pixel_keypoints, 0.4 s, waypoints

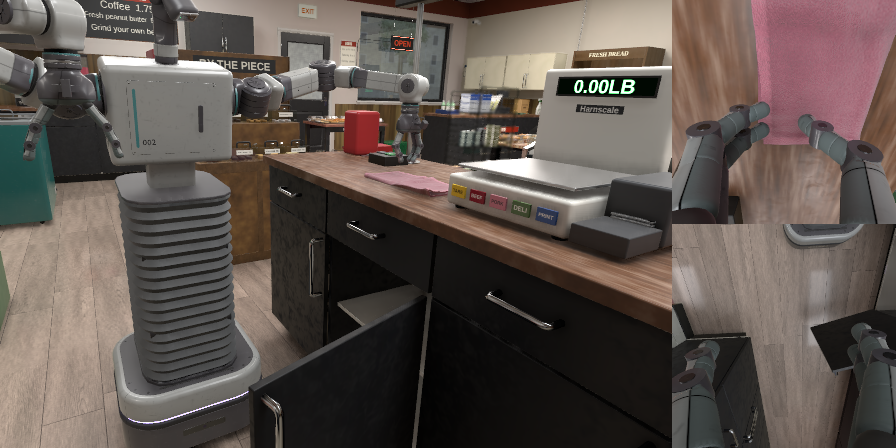R -504 -141 833, -3 95 30, 86 -12 49, 126, tips 0 -75 146, 12 74 147, -12 74 147. L 241 -227 1475, -3 96 29, -86 13 -49, 28, tips 0 23 145, 12 -22 147, -12 -22 147. Camera 1185, 3 -96 -30

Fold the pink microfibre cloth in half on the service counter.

R231293500 L566344538557396536570395539t500500500i500500500m500500500
